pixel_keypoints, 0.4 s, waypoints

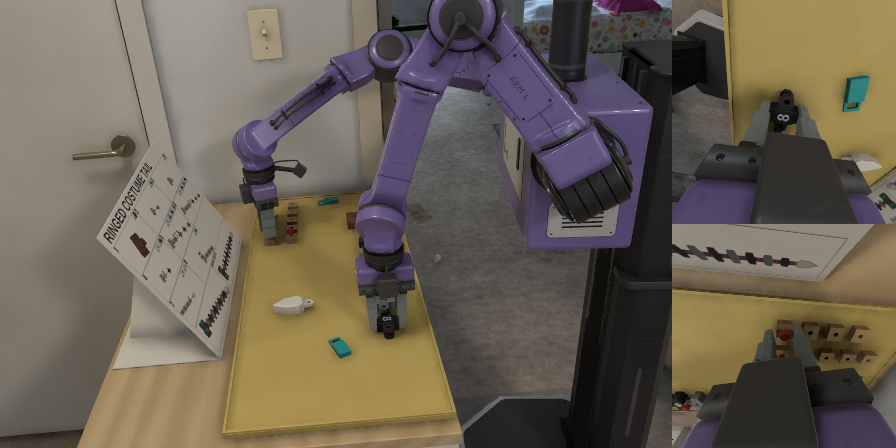R -153 11 1408, 8 87 48, -31 -44 84, 27. L 91 170 1112, 8 88 47, -99 10 -2, 39. Base. Camera 1500, -8 -87 -48

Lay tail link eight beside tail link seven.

R424434501434515501429501501 L546549512536635512561631512 B500500500
